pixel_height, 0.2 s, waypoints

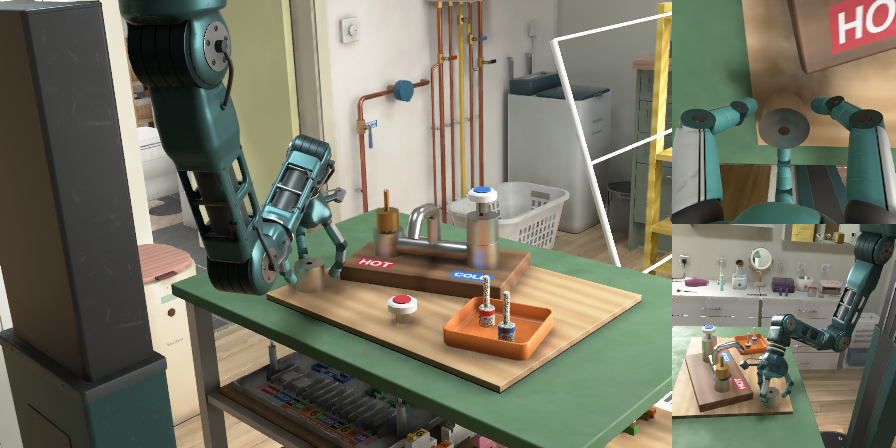R -87 582 1462, 0 100 0, 26 0 -97, 72, tips 0 -44 152, 39 22 152, -38 22 153. Base. Camera 631, -2 32 95, 100 6 0

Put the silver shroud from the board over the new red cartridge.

R308269047500500500497t500502500i498499500m502499500 B500500500
